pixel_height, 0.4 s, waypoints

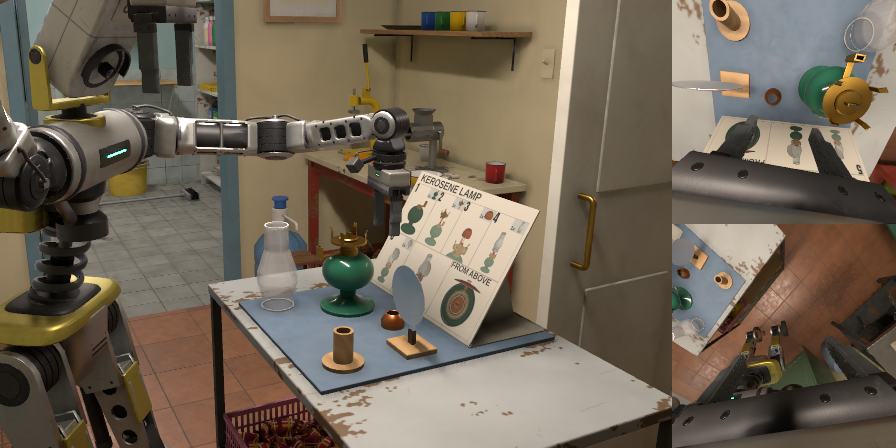R -221 72 945, 0 100 0, -15 0 -99, 110. L 108 395 1387, -1 100 -1, -33 0 94, 72. Base. Camera 618, 0 27 96, 100 -1 0

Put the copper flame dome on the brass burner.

R168080545500500500500 L393276118501468499500 B500500500
